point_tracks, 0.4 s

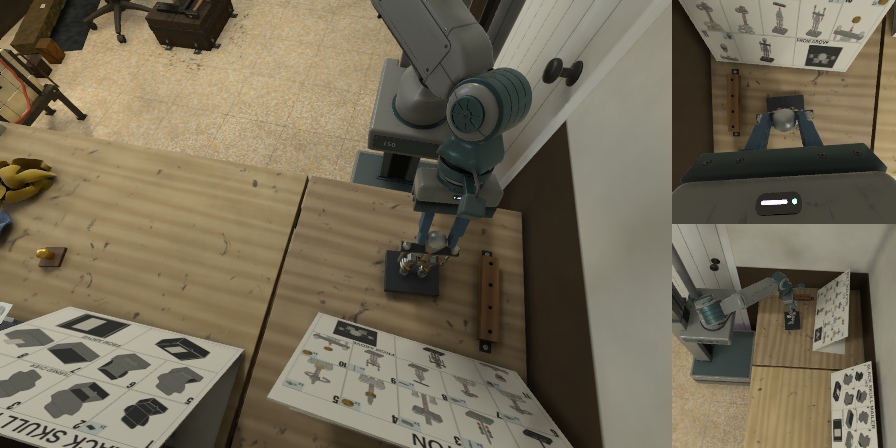R 168 22 510, -2 70 71, -99 -9 7, 39. Base. Camera 1526, -2 -42 -91
0: (458.5, 178.1, 0.425)
1: (454.5, 238.2, 0.508)
2: (418.5, 234.8, 0.512)
base: (0.000, 0.000, 0.000)

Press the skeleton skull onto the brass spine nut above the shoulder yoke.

0: (466.0, 159.4, 0.401)
1: (461.7, 225.8, 0.484)
2: (421.9, 222.1, 0.488)
